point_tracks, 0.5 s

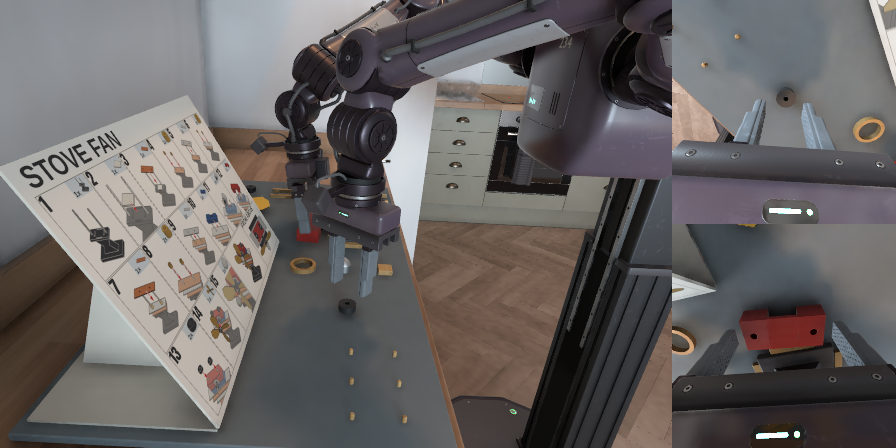R -50 -18 854, 9 92 39, 15 -39 91, 106. L 20 78 601, -5 91 41, -76 -30 58, 40. Base. Camera 381, 5 -91 -40
0: (302.8, 155.1, 0.807)
1: (303.1, 227.0, 0.796)
2: (315.9, 203.0, 0.911)
10: (355.6, 198.6, 0.553)
11: (333.2, 270.9, 0.619)
12: (366.8, 287.1, 0.584)
base: (0.000, 0.000, 0.000)

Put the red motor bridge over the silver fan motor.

0: (302.8, 161.9, 0.813)
1: (305.3, 229.1, 0.819)
2: (314.0, 212.3, 0.898)
10: (355.4, 198.6, 0.553)
11: (333.0, 271.0, 0.619)
12: (366.7, 287.1, 0.584)
